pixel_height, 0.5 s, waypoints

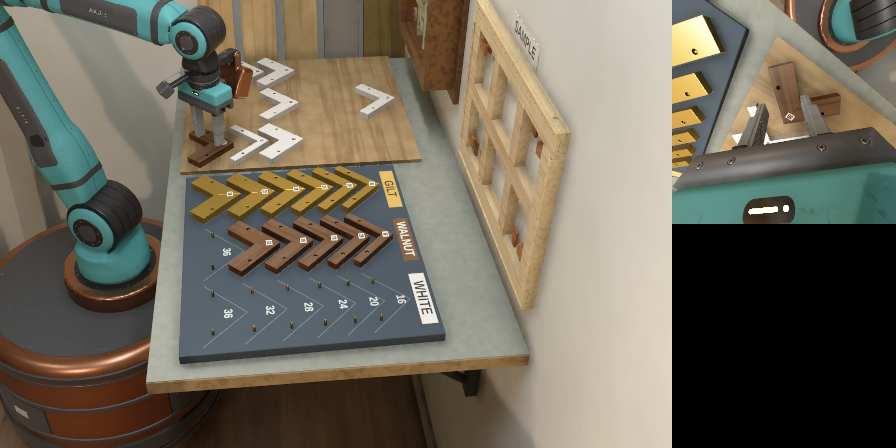R -257 883 1399, 0 100 0, -78 0 62, 46. Camera 946, 0 62 78, 100 0 0

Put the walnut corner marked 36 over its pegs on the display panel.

R210148024501501500500
